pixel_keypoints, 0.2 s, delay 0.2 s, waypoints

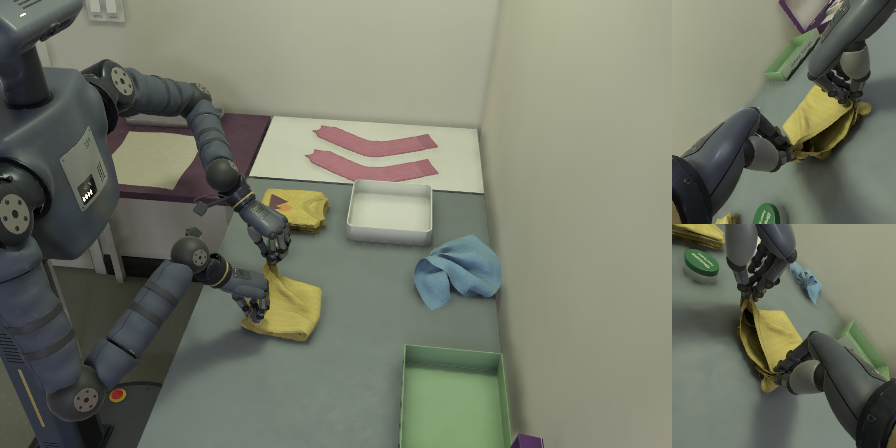R -180 184 1400, 2 80 60, 94 -21 25, 0, tips 15 39 125, 22 50 126, 4 47 126, -13 47 122, -27 48 109. L -144 80 1488, 17 84 52, -82 -17 55, 0, tips 15 -38 125, 20 -50 125, 5 -48 126, -13 -47 122, -28 -48 110. Base. Camera 1042, 1 -80 -60

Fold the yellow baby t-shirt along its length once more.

R416554488417621488426617489t502523491i498487495m501494497r500500500l500500500 L431483490436547496445551493t502477490i500514494m500507496r500500500l500499500 B499500500
